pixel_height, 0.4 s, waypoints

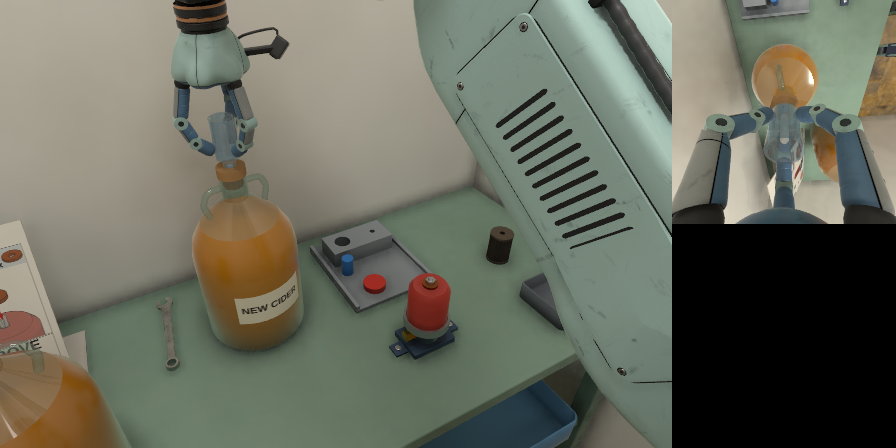R -161 282 590, -1 100 1, -13 1 -99, 29, tips 0 -22 146, 20 12 145, -19 11 146. Base. Camera 622, -2 58 81, 100 3 0

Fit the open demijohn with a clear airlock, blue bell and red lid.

R226151326500500500485t500531482i464479473m536479472 B500500500
